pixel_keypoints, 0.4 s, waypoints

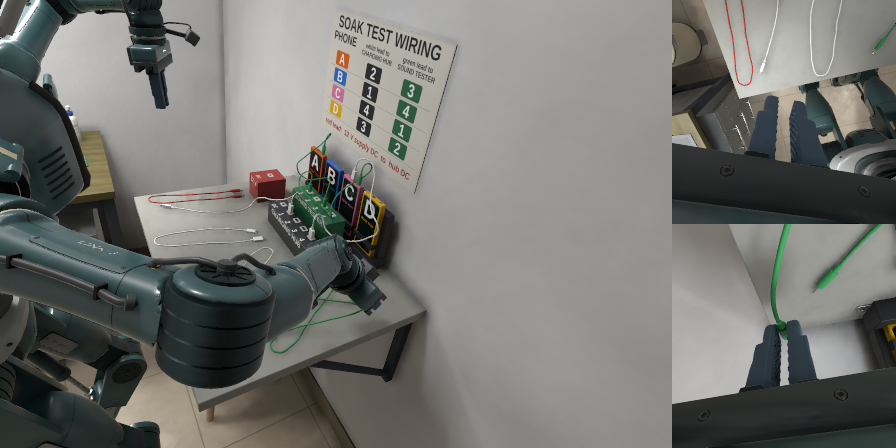R 73 155 763, 40 49 77, -58 -52 63, 8. L -391 -275 851, -6 83 56, 9 56 -82, 13. Base. Camera 606, 14 -82 -55

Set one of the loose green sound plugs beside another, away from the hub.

R503600555532644536528633531 L315229501 B500500500
